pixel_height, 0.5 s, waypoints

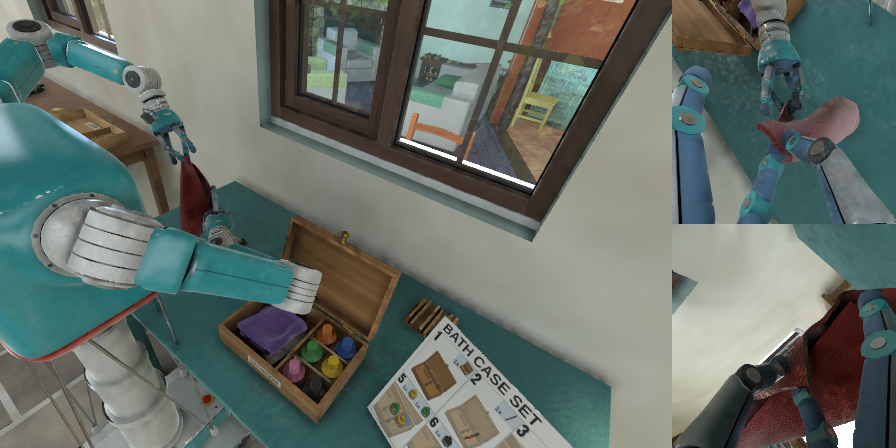R -309 627 828, -33 8 94, -94 1 -33, 0, tips 0 -4 125, 77 0 121, 0 10 125, -79 0 121. L -390 459 851, 46 82 -34, -63 3 -78, 0, tips 0 7 125, 76 0 122, 0 -6 128, -76 0 122. Base. Camera 811, 6 61 79, 100 -10 0

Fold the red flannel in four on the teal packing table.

R222204220478475489499t500527480i499500501m500464470r504500501 L180155349507512495500t500472480i500500500m500541468r500500500 B500500500
